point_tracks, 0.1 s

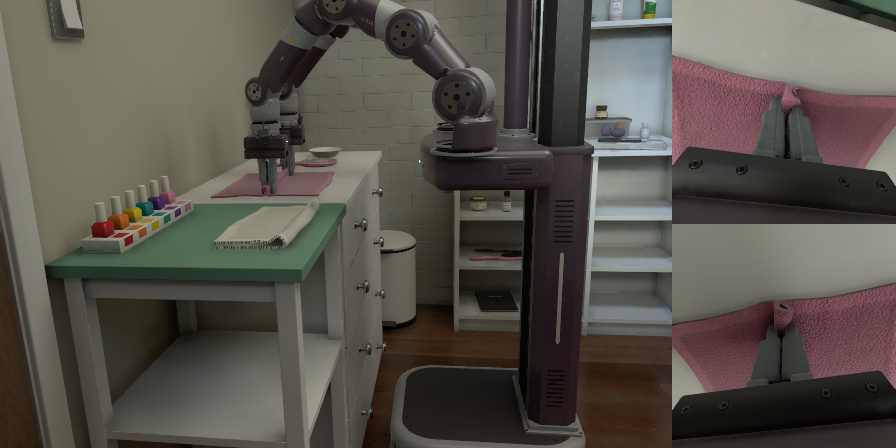R -130 -144 1657, 4 97 26, 99 -1 -12, 6. L -157 -85 1433, 4 97 26, -99 1 12, 8. Base. Camera 1086, -4 -97 -25
0: (284.6, 125.5, 1.626)
1: (282.4, 170.0, 1.659)
2: (291.9, 169.9, 1.656)
10: (264.8, 135.8, 1.402)
11: (262.3, 187.1, 1.434)
12: (274.0, 186.9, 1.431)
base: (0.000, 0.000, 0.000)

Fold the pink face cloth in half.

0: (284.9, 126.9, 1.627)
1: (283.1, 171.4, 1.659)
2: (292.2, 171.2, 1.656)
10: (264.8, 137.4, 1.403)
11: (263.1, 188.6, 1.435)
12: (273.5, 188.5, 1.432)
